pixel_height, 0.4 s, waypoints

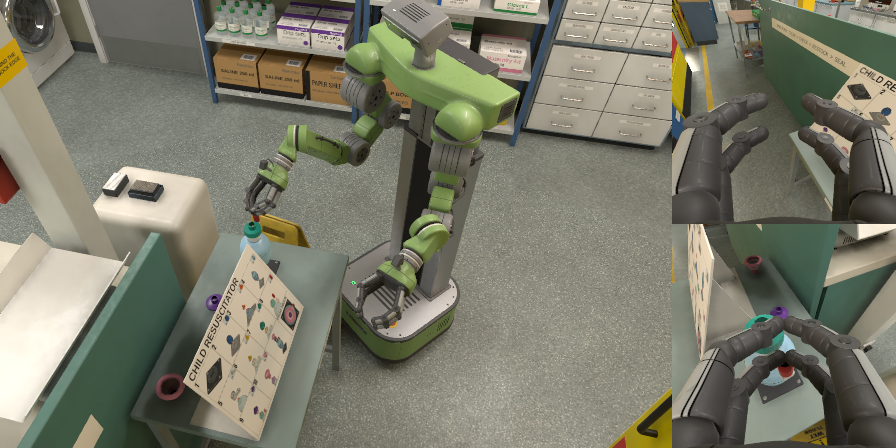R -240 1144 1100, -52 52 -68, -80 0 60, 0, tips 19 -6 147, 18 7 148, -18 8 147, -18 -6 147. L 79 1034 658, -60 27 -75, -78 0 62, 29, tips 19 23 146, 18 -22 146, -18 -23 146, -18 23 147. Base. Camera 1392, 0 74 67, 100 0 0

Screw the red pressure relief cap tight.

R253212234500500500501t500506497i500492496m500495497r500507497 L368315358500500500501t500499500i500500500m500500500r500500500 B500500500
